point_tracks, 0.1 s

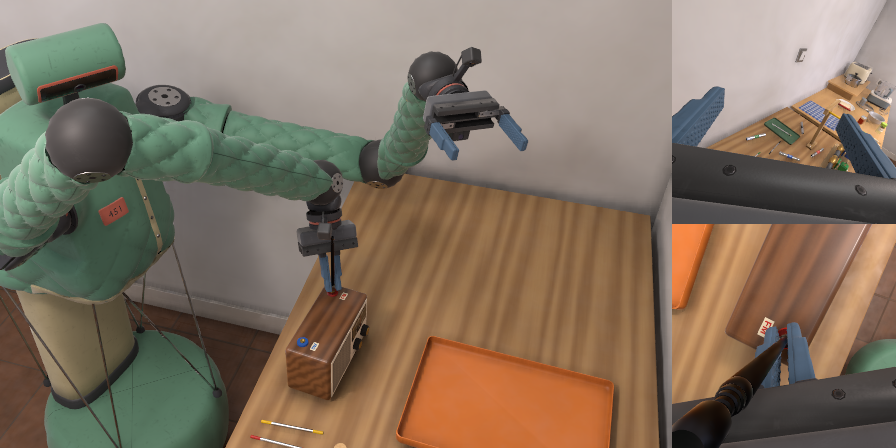R -7 120 1477, 11 96 24, -97 16 -20, 9. L 235 -121 1150, 31 65 -69, -95 15 -29, 110. Base. Camera 1171, 0 -77 -63
0: (324.7, 225.4, 1.448)
1: (338.6, 281.9, 1.480)
2: (324.8, 284.5, 1.474)
10: (453.4, 103.4, 1.233)
11: (448.4, 150.2, 1.132)
12: (522.4, 140.5, 1.169)
base: (0.000, 0.000, 0.000)

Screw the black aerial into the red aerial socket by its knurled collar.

0: (329.7, 224.5, 1.449)
1: (337.0, 282.6, 1.477)
2: (327.0, 283.1, 1.476)
10: (453.6, 103.4, 1.233)
11: (448.5, 150.3, 1.132)
12: (522.6, 140.5, 1.169)
